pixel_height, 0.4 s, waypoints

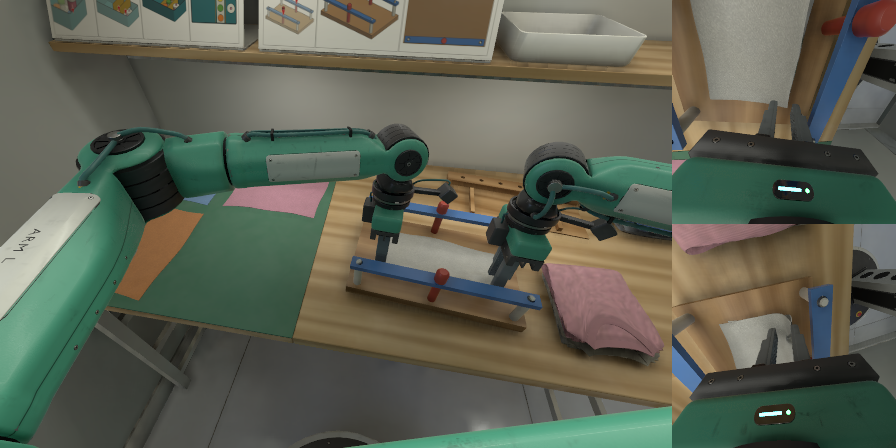R 295 444 296, -4 99 -15, -26 -16 -95, 20. L 89 446 351, -4 98 -17, -25 -17 -95, 20. Base. Head -6 46. Camera 515, 0 72 69, 100 0 0

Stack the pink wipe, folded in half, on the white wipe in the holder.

R497273075500500500500 L381250074 B500500500 E501500
